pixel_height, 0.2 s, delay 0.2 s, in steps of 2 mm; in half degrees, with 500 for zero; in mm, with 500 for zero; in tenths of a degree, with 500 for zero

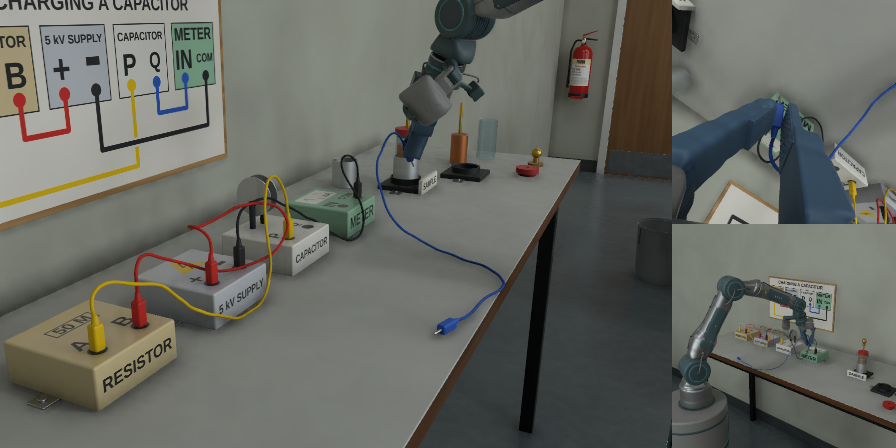R 141 239 1183, -28 94 22, -6 21 -98, 10. Base. Camera 1237, 0 31 95, 100 -1 0

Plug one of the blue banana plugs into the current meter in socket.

R376156496489522527490 B500500500
